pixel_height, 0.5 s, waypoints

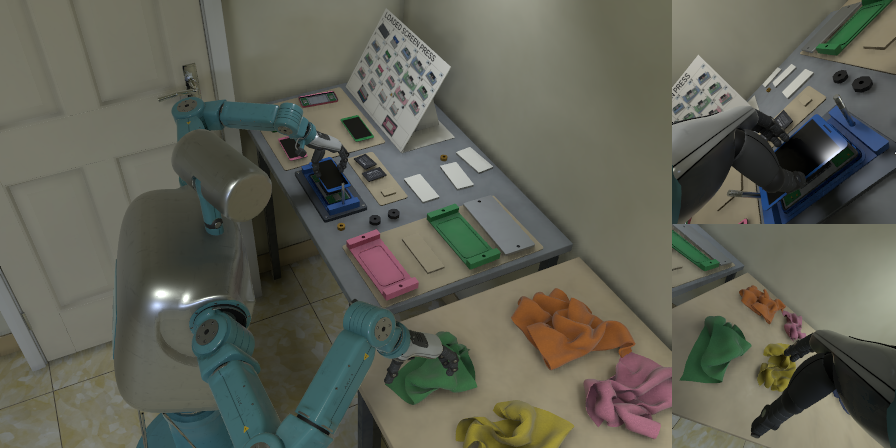R 134 1124 795, 0 100 0, 97 0 23, 96, tips 15 -12 123, 21 106 124, 4 106 125. L -46 1240 1568, 0 100 0, -92 0 -39, 53, tips 15 -14 124, 21 -81 125, 4 -83 125. Base. Camera 1318, -2 68 73, 100 2 0

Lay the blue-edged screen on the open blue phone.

R418371193 L329178048500500500485t501491499i500505500m500504500 B500501500
